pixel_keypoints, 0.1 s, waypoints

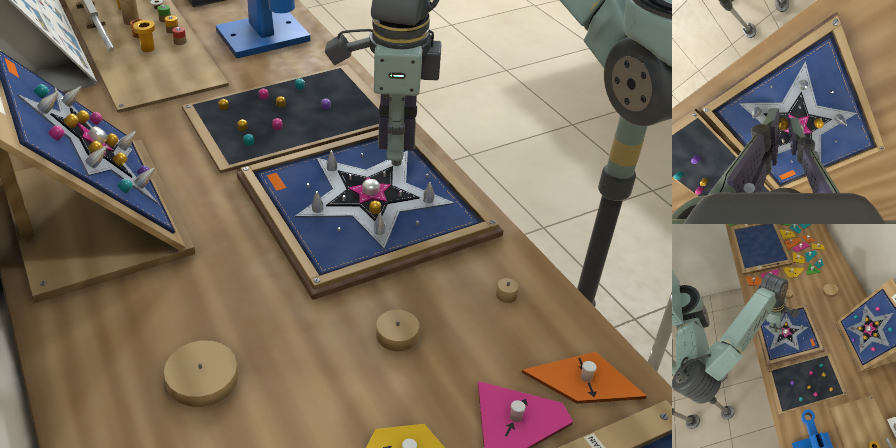R 75 -102 1047, 1 76 66, -12 65 -75, 12. Base. Camera 681, -2 -76 -65

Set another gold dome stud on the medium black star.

R568278486565396485563415488 B500500500
